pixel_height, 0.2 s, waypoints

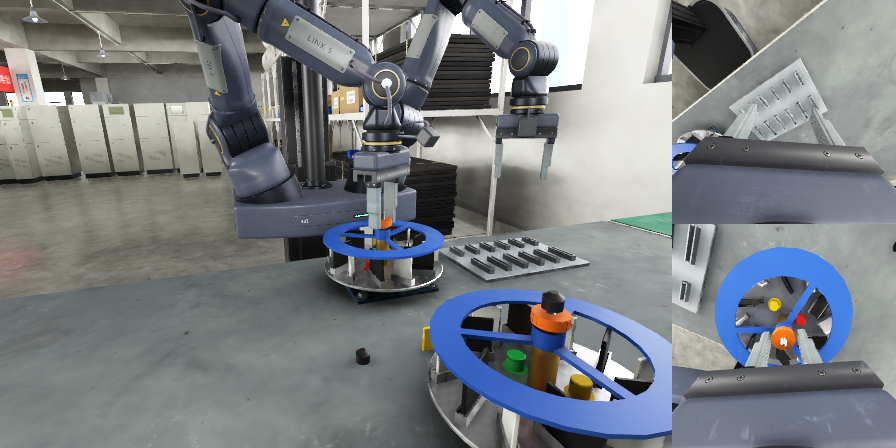R 78 175 632, 0 100 0, -63 0 -78, 39. L 391 124 784, 0 100 0, 93 0 -38, 77. Base. Camera 296, -1 28 96, 100 3 0

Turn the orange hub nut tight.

R382218121500483500461 L519172171500500500500
